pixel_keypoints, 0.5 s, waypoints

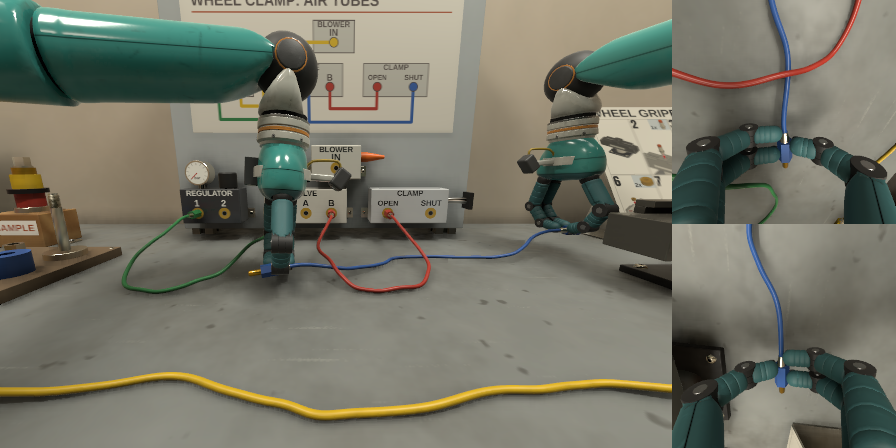R 377 14 430, 9 98 17, -16 -16 97, 5, tips 0 -14 130, 12 7 130, -12 10 131. L -69 58 314, -5 100 7, 23 8 -97, 7, tips 0 14 129, 12 -10 130, -12 -11 130. Base. Head 0 12. Camera 137, 0 -98 -21

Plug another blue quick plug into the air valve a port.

R688378437686497469672494453t500517488i500489492m500485492 L449361468442516517448512494t500494497i500504498m500505498 B500500500
